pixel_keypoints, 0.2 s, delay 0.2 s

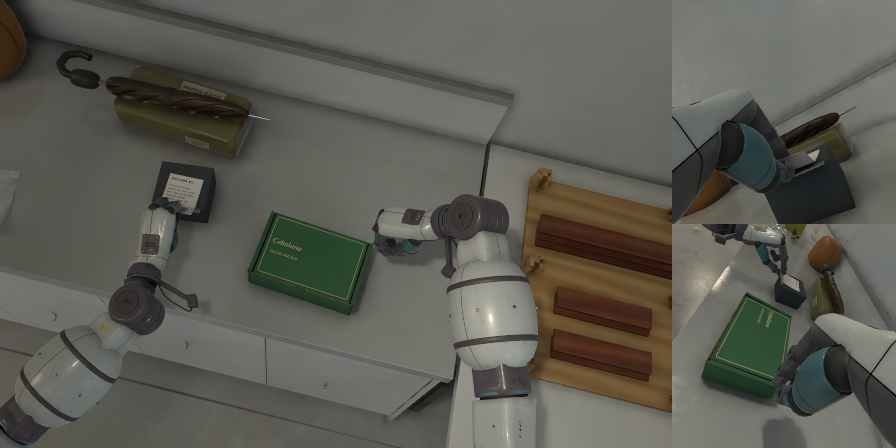R 115 51 1296, -9 43 90, -88 -45 12, 0, tips 21 50 153, 30 64 154, 6 63 154. L -350 -31 1355, 2 -41 91, -5 91 41, 0, tips 22 -50 152, 25 -65 155, 9 -54 80. Base. Camera 1342, 9 -42 -90

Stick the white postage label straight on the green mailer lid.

R565498499558538499550532499t501503500i500497499m500500500 L326502435342473440342459440t501494498i501509496m500499499
